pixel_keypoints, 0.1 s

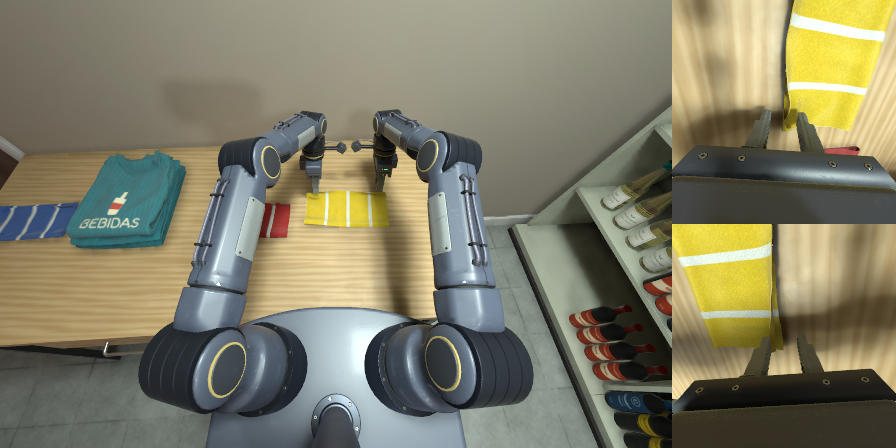R 147 -137 938, 0 66 75, 0 -75 66, 33. L -68 -130 935, 0 66 75, 0 75 -66, 33. Base. Head 0 60. Camera 1592, 0 -49 -87

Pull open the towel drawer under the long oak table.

R547388471543441478542425477 L476389470478442477479426476 B500500500 E500500
